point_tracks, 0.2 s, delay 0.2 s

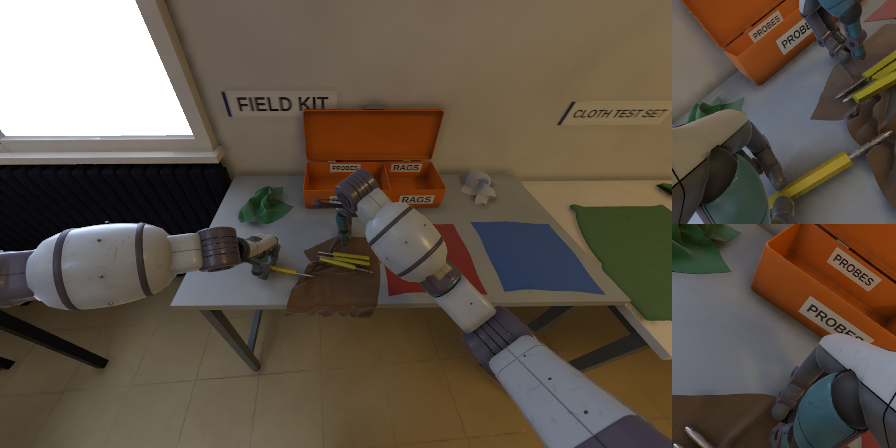R 28 46 807, 0 85 52, -1 -52 85, 5, tips 21 45 153, 30 71 155, 6 71 155. L -203 135 744, 0 71 70, -22 69 -69, 1, tips 26 -41 133, 28 -70 136, 8 -56 78. Base. Head 0 45. Camera 1447, 0 -71 -71
0: (344.0, 204.8, 0.745)
1: (343.4, 239.1, 0.796)
2: (343.1, 234.7, 0.818)
3: (0.021, 0.045, 0.153)
4: (0.030, 0.071, 0.155)
5: (0.006, 0.071, 0.155)
10: (260.8, 241.2, 0.660)
11: (267.8, 269.7, 0.737)
12: (270.6, 264.1, 0.751)
13: (0.026, -0.041, 0.133)
14: (0.028, -0.070, 0.136)
15: (0.008, -0.056, 0.078)
base: (0.000, 0.000, 0.000)
head: (0.001, 0.786)

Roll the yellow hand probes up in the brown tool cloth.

0: (344.0, 205.1, 0.746)
1: (343.4, 239.4, 0.797)
2: (343.1, 234.9, 0.820)
4: (0.030, 0.073, 0.156)
5: (0.005, 0.070, 0.155)
10: (256.9, 240.3, 0.662)
11: (264.5, 268.6, 0.739)
12: (267.2, 263.4, 0.753)
13: (0.026, -0.046, 0.131)
14: (0.028, -0.065, 0.134)
